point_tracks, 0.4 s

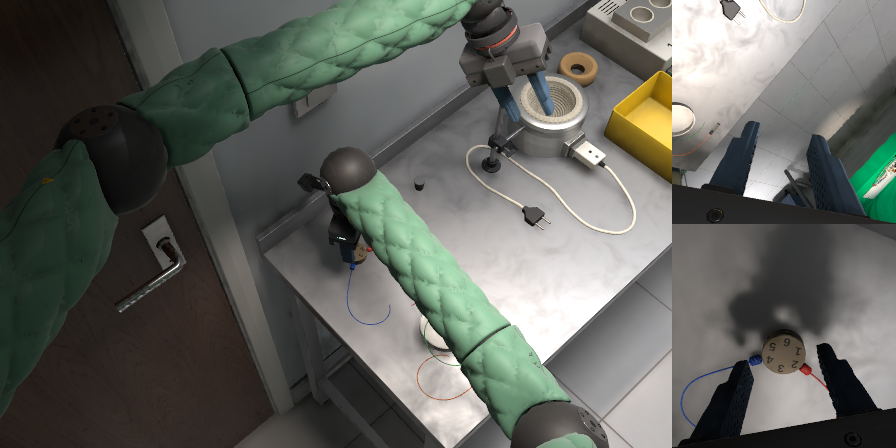R 32 33 1329, 6 53 85, 30 -82 49, 54. L 279 -166 1060, 51 66 55, 79 -10 -60, 40. Camera 1190, -6 -53 -85
0: (349.6, 204.8, 1.227)
1: (346.7, 258.7, 1.311)
2: (358.5, 224.5, 1.347)
10: (497.0, 40.9, 0.994)
11: (549.7, 103.3, 1.042)
12: (509.7, 111.6, 1.078)

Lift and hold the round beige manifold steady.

0: (351.4, 206.2, 1.227)
1: (364.4, 258.3, 1.310)
2: (344.0, 228.1, 1.346)
10: (496.9, 40.8, 0.994)
11: (549.6, 103.2, 1.042)
12: (509.6, 111.5, 1.078)
